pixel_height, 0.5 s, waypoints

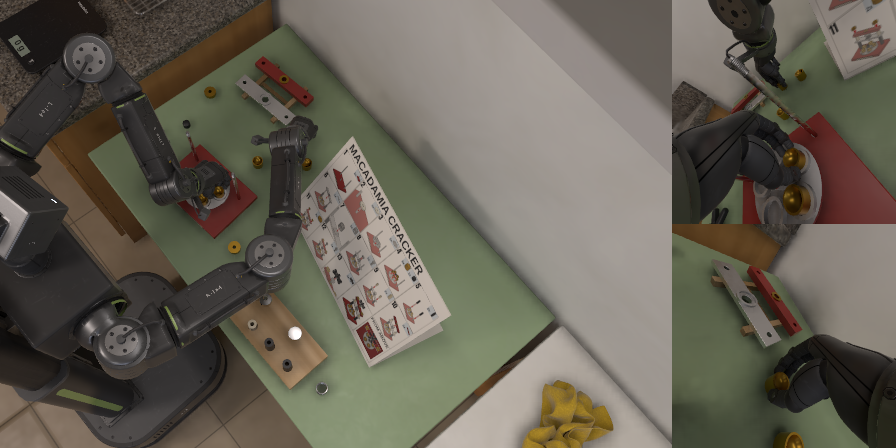R -28 1529 745, 0 100 0, 32 0 95, 19, tips 13 22 104, 20 53 105, 5 55 105, -8 34 48, -18 34 44. L -211 1497 599, 0 100 0, -62 0 -78, 21, tips 12 -20 105, 20 -55 106, 5 -53 106, -8 -36 47, -18 -35 43. Base. Camera 1550, 4 94 33, 100 -4 0

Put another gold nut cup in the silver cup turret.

R296139021500500500485t501510498i499494498m500496499r500500500l500501499 L218153095500529500533t500516500i500482500m500480500r500502504l500502504 B500500500
